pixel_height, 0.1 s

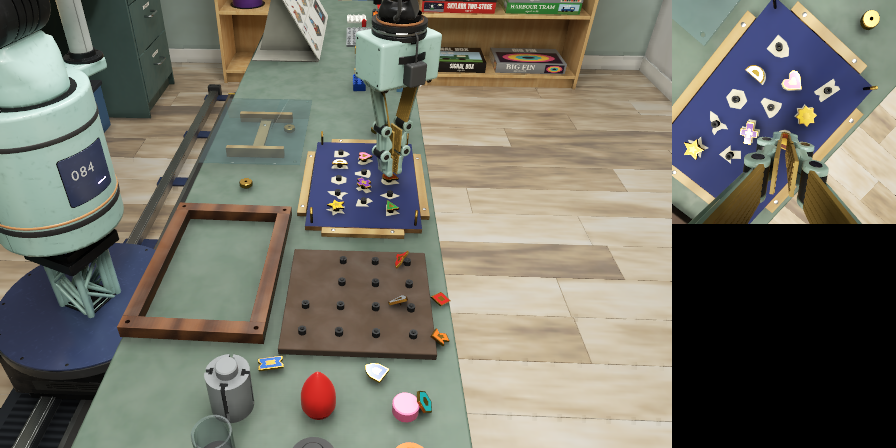R 101 536 918, 0 100 0, 86 0 50, 8. Base. Camera 589, 0 60 80, 100 0 0

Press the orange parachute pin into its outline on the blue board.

R389164047500500500501 B500500500
